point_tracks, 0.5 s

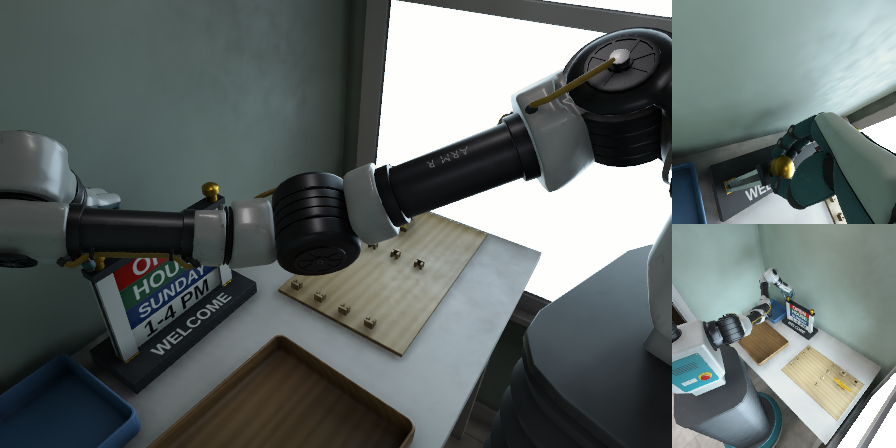R -358 45 681, -3 82 58, -14 -58 81, 20, tips 12 30 124, 25 62 125, 6 67 125, -10 42 57, -20 38 54. Base. Camera 698, 3 -81 -58
0: (63.9, 182.3, 0.612)
1: (85.3, 262.5, 0.665)
2: (93.0, 245.2, 0.697)
3: (0.012, 0.030, 0.124)
4: (0.025, 0.062, 0.125)
5: (0.006, 0.067, 0.125)
6: (-0.010, 0.042, 0.057)
7: (-0.020, 0.038, 0.054)
base: (0.000, 0.000, 0.000)

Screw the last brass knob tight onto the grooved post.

0: (66.2, 181.0, 0.613)
1: (95.7, 262.7, 0.664)
2: (87.7, 242.5, 0.701)
3: (0.013, 0.021, 0.124)
4: (0.024, 0.071, 0.125)
5: (0.006, 0.075, 0.125)
6: (-0.010, 0.040, 0.060)
7: (-0.020, 0.038, 0.057)
